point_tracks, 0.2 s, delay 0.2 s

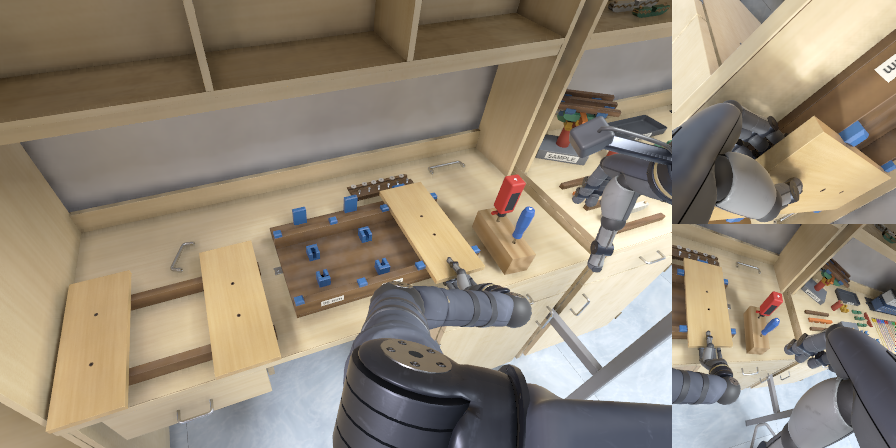R 321 3 482, 0 69 72, 30 -69 66, 96, tips 15 -12 123, 21 106 124, 4 106 125, -13 107 122, -28 104 102. L 297 107 1003, -29 -74 60, 5 -64 -77, 15, tips 15 -34 124, 24 -64 125, 4 -65 125, -13 -64 122, -27 -66 108. Base. Camera 1624, 1 -69 -72
0: (645.4, 146.2, 0.395)
1: (595.9, 260.1, 0.444)
2: (583.6, 196.1, 0.520)
3: (0.015, -0.012, 0.123)
4: (0.021, 0.106, 0.124)
5: (0.004, 0.106, 0.125)
6: (-0.013, 0.107, 0.122)
7: (-0.028, 0.104, 0.102)
10: (471.3, 303.7, 0.930)
11: (450.0, 260.1, 0.989)
12: (446.2, 267.6, 1.016)
13: (0.015, -0.034, 0.124)
14: (0.024, -0.064, 0.125)
15: (0.004, -0.065, 0.125)
16: (-0.013, -0.064, 0.122)
17: (-0.027, -0.066, 0.108)
base: (0.000, 0.000, 0.000)

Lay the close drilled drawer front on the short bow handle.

0: (645.0, 145.9, 0.395)
1: (595.6, 259.8, 0.444)
2: (583.3, 195.8, 0.520)
10: (470.6, 303.4, 0.932)
11: (450.5, 257.7, 0.982)
12: (444.5, 269.6, 1.025)
13: (0.015, -0.023, 0.124)
14: (0.023, -0.076, 0.125)
15: (0.004, -0.072, 0.125)
16: (-0.013, -0.069, 0.122)
17: (-0.027, -0.071, 0.109)
